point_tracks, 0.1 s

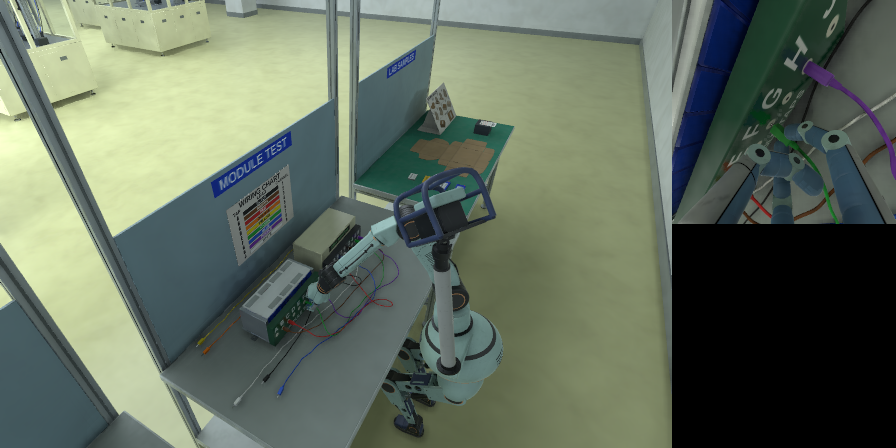R -112 334 1681, -42 55 73, 77 64 -4, 18, tips 0 28 100, 11 3 144, -11 3 144. Base. Camera 1350, -1 -79 -61
0: (319.4, 289.9, 1.593)
1: (305.0, 299.1, 1.681)
2: (311.8, 304.9, 1.680)
3: (0.000, 0.028, 0.100)
4: (0.011, 0.003, 0.144)
5: (-0.011, 0.003, 0.144)
base: (0.000, 0.000, 0.000)

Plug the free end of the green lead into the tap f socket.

0: (317.3, 288.9, 1.597)
1: (304.2, 299.2, 1.684)
2: (308.5, 302.8, 1.684)
4: (-0.006, -0.001, 0.134)
5: (0.007, -0.001, 0.134)
